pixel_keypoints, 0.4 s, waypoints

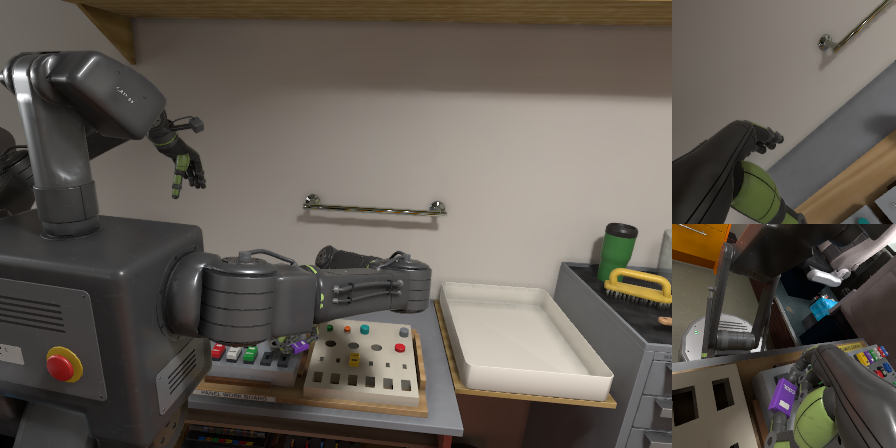R -89 298 987, -3 95 31, -80 17 -58, 21, tips 16 22 106, 17 71 108, 6 45 62, -10 42 56, -22 42 51. L -372 -89 1052, -3 95 31, -22 30 -93, 96, tips 15 12 123, 21 -106 124, 4 -106 125, -13 -107 122, -28 -104 102. Base. Camera 681, 3 -95 -31

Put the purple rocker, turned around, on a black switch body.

R436619495439682496434691496t500506498i501493497m500500500r500500501l500500500 L349375500 B500500500
